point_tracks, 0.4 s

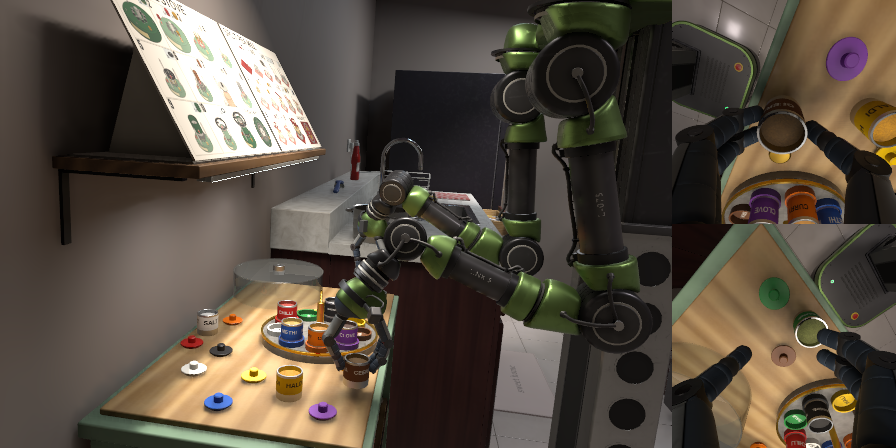R 92 117 1402, -5 98 17, 71 16 -69, 64, tips 0 -41 145, 12 40 146, -12 40 147. L 36 245 925, -6 98 17, -98 -3 -18, 39, tips 0 28 145, 12 -28 147, -12 -28 146. Base. Camera 477, 5 -98 -18
0: (371.8, 222.6, 1.381)
1: (357.7, 263.1, 1.432)
2: (381.2, 269.8, 1.373)
3: (0.000, -0.041, 0.145)
4: (0.012, 0.040, 0.146)
5: (-0.012, 0.040, 0.147)
10: (360.2, 296.0, 0.904)
11: (339.1, 360.9, 0.920)
12: (371.3, 360.5, 0.931)
13: (0.000, 0.028, 0.145)
14: (0.012, -0.028, 0.147)
15: (-0.012, -0.028, 0.146)
base: (0.000, 0.000, 0.000)

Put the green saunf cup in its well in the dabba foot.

0: (378.8, 229.5, 1.361)
1: (364.6, 269.9, 1.414)
2: (387.2, 277.7, 1.352)
3: (0.000, -0.042, 0.145)
5: (-0.012, 0.041, 0.147)
10: (373.9, 267.2, 0.984)
11: (358.9, 327.5, 1.001)
12: (380.9, 327.2, 1.009)
13: (0.000, 0.017, 0.142)
14: (0.012, -0.019, 0.145)
15: (-0.012, -0.020, 0.144)
